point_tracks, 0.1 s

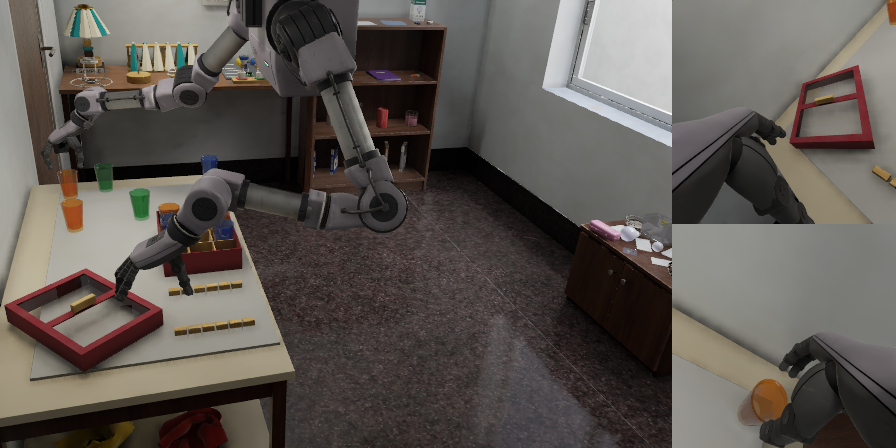R -820 -181 1907, -6 89 45, -98 3 -19, 67, tips 15 5 124, 24 88 126, 5 88 125, -11 40 66, -27 38 59. L -341 123 1198, -6 89 45, 100 4 5, 96, tips 15 12 123, 26 -105 124, 5 -106 125, -16 -106 122, -40 -102 103. Base. Camera 862, 6 -89 -45
0: (58.9, 125.2, 1.853)
1: (79.6, 163.1, 1.915)
2: (49.1, 163.4, 1.899)
3: (0.015, 0.005, 0.124)
4: (0.024, 0.088, 0.126)
5: (0.005, 0.088, 0.125)
6: (-0.011, 0.040, 0.066)
7: (-0.027, 0.038, 0.059)
10: (151.7, 232.0, 1.144)
11: (186.8, 288.9, 1.201)
12: (125.1, 286.6, 1.194)
13: (0.015, 0.012, 0.123)
14: (0.026, -0.105, 0.124)
15: (0.005, -0.106, 0.125)
16: (-0.016, -0.106, 0.122)
17: (-0.040, -0.102, 0.103)
base: (0.000, 0.000, 0.000)

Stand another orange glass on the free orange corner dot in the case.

0: (59.2, 126.0, 1.853)
1: (79.7, 163.8, 1.916)
2: (49.6, 164.1, 1.899)
3: (0.015, 0.007, 0.124)
4: (0.024, 0.086, 0.126)
5: (0.005, 0.086, 0.125)
6: (-0.012, 0.040, 0.066)
10: (151.6, 232.1, 1.144)
11: (186.7, 289.0, 1.201)
12: (125.0, 286.7, 1.194)
